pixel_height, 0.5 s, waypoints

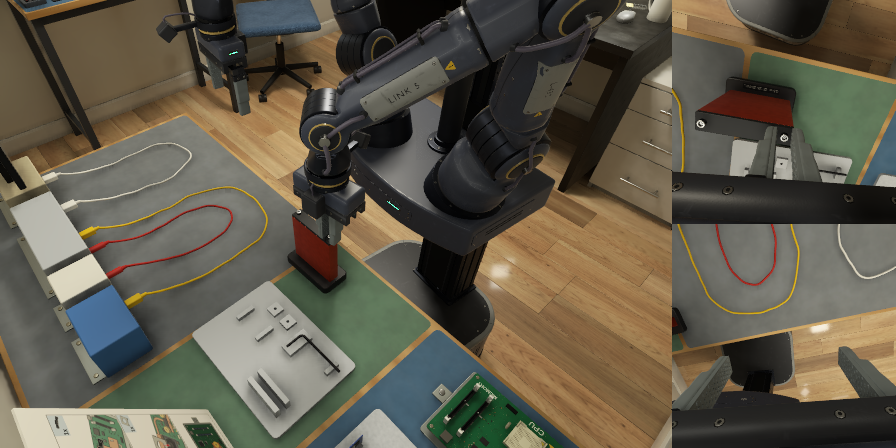R -211 462 793, 0 100 0, -57 0 82, 110. L -15 563 514, 0 100 0, 75 0 -66, 14. Base. Camera 699, -1 72 69, 100 1 0

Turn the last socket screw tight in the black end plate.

R229094237 L329233135499362500500 B500500500
